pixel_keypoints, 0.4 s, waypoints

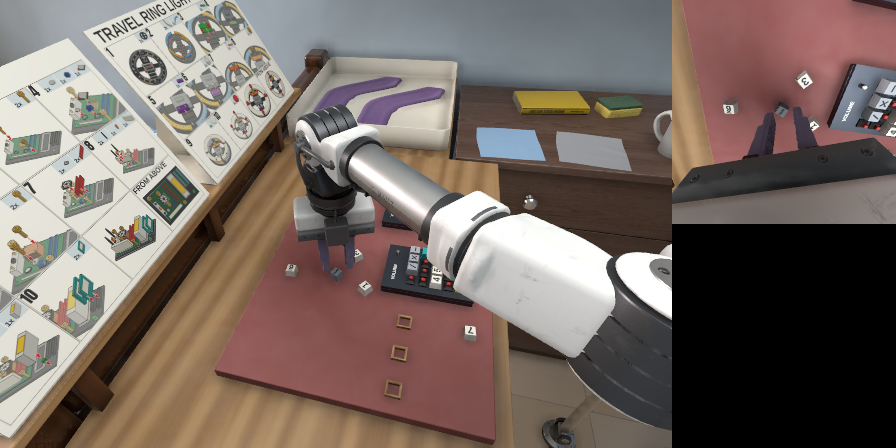R 2 60 626, 5 75 66, 99 -12 5, 26. Camera 1387, -6 -74 -67

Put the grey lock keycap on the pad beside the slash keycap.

R493467500485544522510564480
